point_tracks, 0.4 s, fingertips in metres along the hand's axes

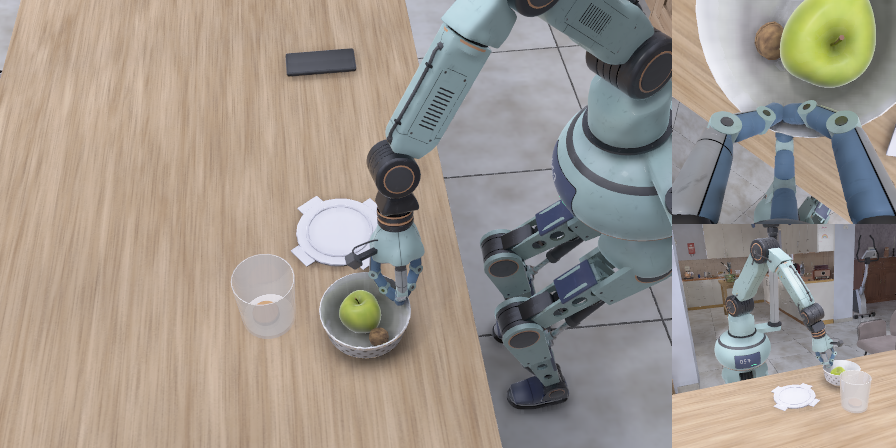R 108 123 1472, 7 84 54, -10 -54 84, 0, tips 0 -8 146, 7 3 143, -8 5 147. Camera 2040, -4 -64 -77
0: (395.2, 236.5, 1.407)
1: (398.7, 297.5, 1.463)
2: (396.8, 290.4, 1.480)
3 thumb: (0.000, -0.008, 0.146)
4 index: (0.007, 0.003, 0.143)
5 middle: (-0.008, 0.005, 0.147)

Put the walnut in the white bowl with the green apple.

0: (396.5, 235.6, 1.408)
1: (401.2, 296.4, 1.465)
2: (398.8, 289.4, 1.481)
3 thumb: (0.000, 0.006, 0.139)
4 index: (-0.006, -0.003, 0.136)
5 middle: (0.012, -0.007, 0.133)
